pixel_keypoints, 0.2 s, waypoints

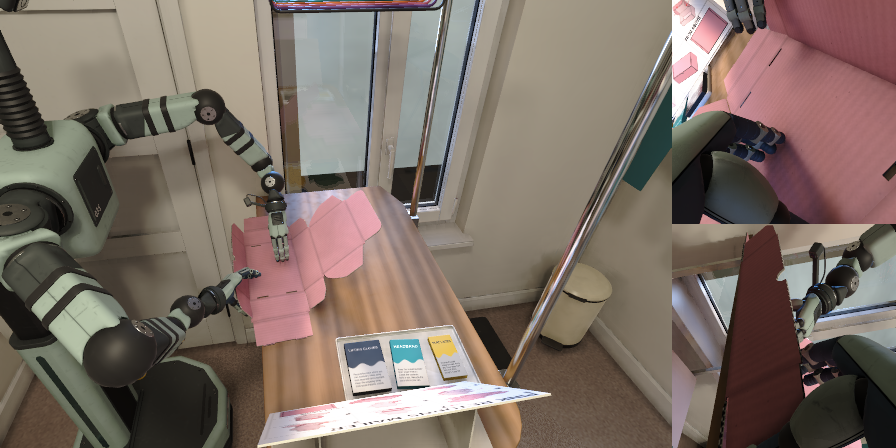R -227 182 1015, 54 43 72, 7 -88 47, 81, tips 12 -10 103, 18 89 104, 3 90 105, -11 90 102. L -180 76 1199, 2 81 59, -22 -57 79, 81, tips 13 11 103, 17 -88 105, 3 -89 105, -11 -90 102. Base. Camera 1661, 1 -80 -60

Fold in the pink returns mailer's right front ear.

R395563497422616504425561507t500499500i500500500 L437491504440523505443554507t498501499i500499500m500504501 B500500500
